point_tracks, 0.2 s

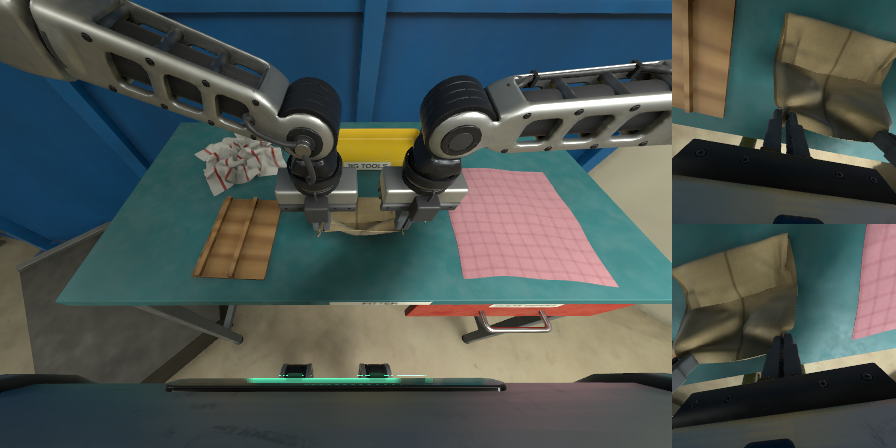R 122 -3 410, 0 50 87, 100 -1 0, 3. L -27 -2 410, 0 49 87, 100 -1 0, 8. Base. Head 0 55. Camera 1299, 0 -57 -82
0: (423.8, 177.0, 0.306)
1: (395.3, 221.3, 0.410)
2: (407.7, 221.2, 0.410)
10: (315.5, 178.3, 0.306)
11: (328.1, 222.0, 0.410)
12: (312.8, 222.1, 0.410)
base: (0.000, 0.000, 0.000)
head: (-0.002, 0.960)

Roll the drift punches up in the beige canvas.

0: (422.0, 154.5, 0.312)
1: (393.9, 205.6, 0.414)
2: (407.7, 205.5, 0.414)
10: (315.2, 155.7, 0.312)
11: (327.4, 206.3, 0.414)
12: (312.8, 206.4, 0.414)
base: (0.000, 0.000, -0.001)
